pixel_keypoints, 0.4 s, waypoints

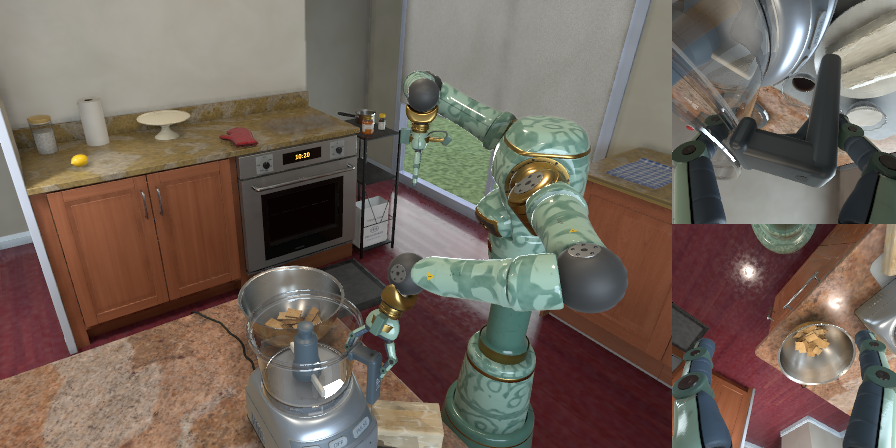R 178 -113 1068, -1 88 47, -21 46 -86, 83, tips 0 -50 96, 0 49 97. L 46 230 797, -40 88 25, 79 47 -39, 52, tips 0 34 96, 0 -29 97. Camera 832, 1 -88 -47

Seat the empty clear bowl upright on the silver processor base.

R583344500580411500577436500 L552632464528736477505699479t500465491i500545474
